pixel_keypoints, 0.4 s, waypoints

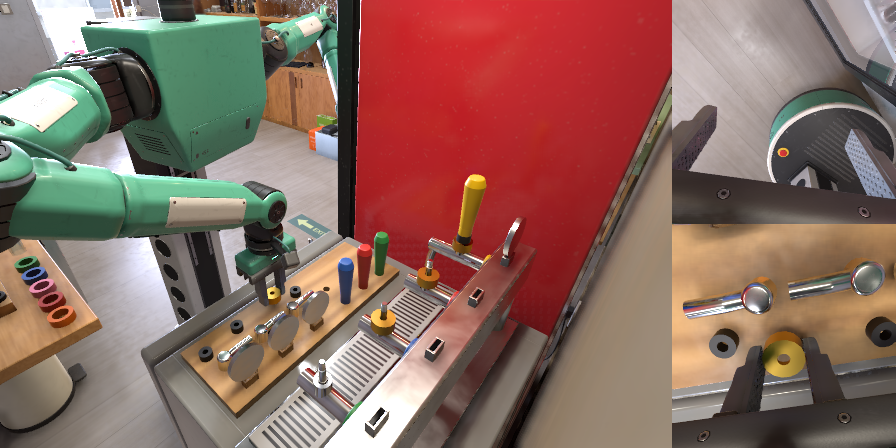R -130 141 755, 1 84 55, -67 41 -62, 33. L 58 -181 1373, 1 84 54, 2 54 -84, 110. Base. Camera 1431, -1 -84 -55

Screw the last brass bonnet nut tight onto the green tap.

R437508279448592290440601312 L515379500515437500514415500 B500500500
